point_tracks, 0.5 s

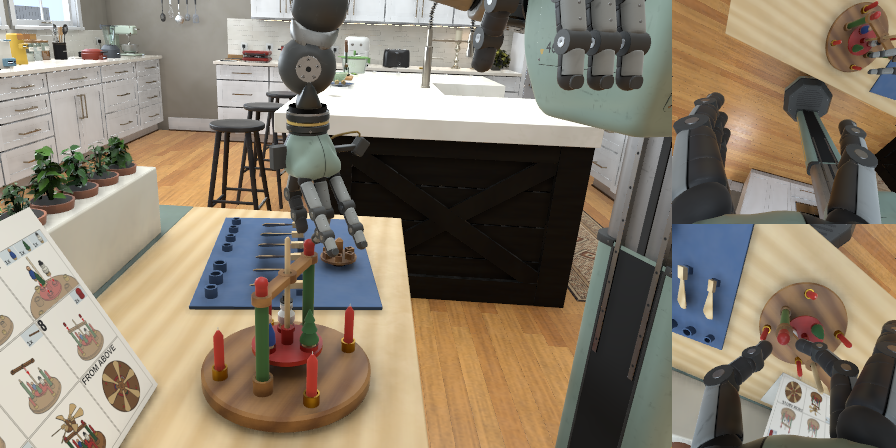R -40 6 803, -1 92 38, 53 33 -78, 26, tips 0 -23 145, 23 103 129, 0 21 146, -23 103 129. L 153 -128 417, -3 94 34, -27 -33 90, 126, tips 0 76 145, 23 -74 147, 0 -74 147, -23 -74 147. Base. Camera 493, 3 -94 -34
0: (307.3, 148.5, 0.757)
1: (300.8, 222.1, 0.821)
2: (316.1, 232.4, 0.785)
3: (0.000, -0.023, 0.145)
4: (0.023, 0.103, 0.129)
5: (0.000, 0.021, 0.146)
6: (-0.023, 0.103, 0.129)
10: (559.9, -121.8, 0.377)
11: (484.1, 52.8, 0.483)
12: (600.3, 63.8, 0.351)
13: (0.000, 0.076, 0.145)
14: (0.023, -0.074, 0.147)
15: (0.000, -0.074, 0.147)
16: (-0.023, -0.074, 0.147)
base: (0.000, 0.000, 0.000)

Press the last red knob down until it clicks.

0: (307.4, 160.7, 0.764)
1: (300.9, 232.7, 0.828)
2: (316.2, 243.5, 0.792)
3: (0.000, -0.022, 0.145)
6: (-0.023, 0.102, 0.130)
10: (560.2, -121.7, 0.377)
11: (484.2, 53.0, 0.483)
12: (600.5, 63.8, 0.351)
